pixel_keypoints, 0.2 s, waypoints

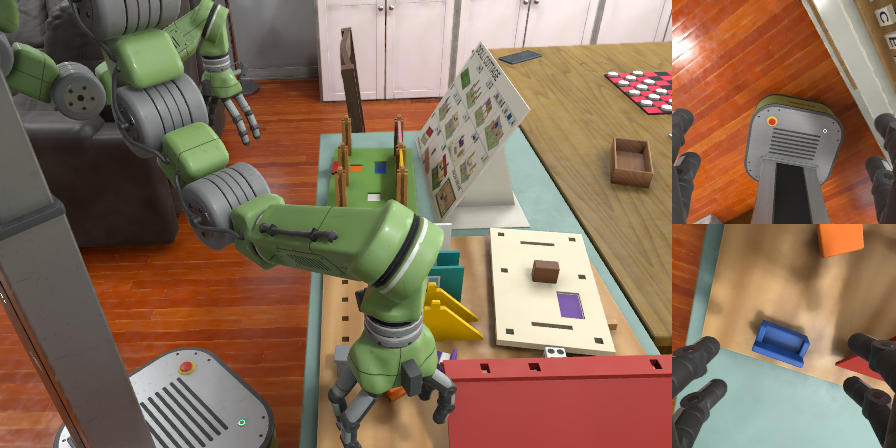R 66 231 656, 4 82 57, 93 -24 27, 93, tips 19 -54 147, 18 55 147, -18 55 146, -18 -54 147. L -257 -224 1308, 4 82 57, 82 30 -49, 126, tips 18 74 147, 18 -74 147, -18 -74 147, -18 74 147. Base. Camera 679, -4 -82 -57

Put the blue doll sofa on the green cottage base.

R555681505506796517600772492t500500500i500500500m500500501r500500500 L383286500 B500500500
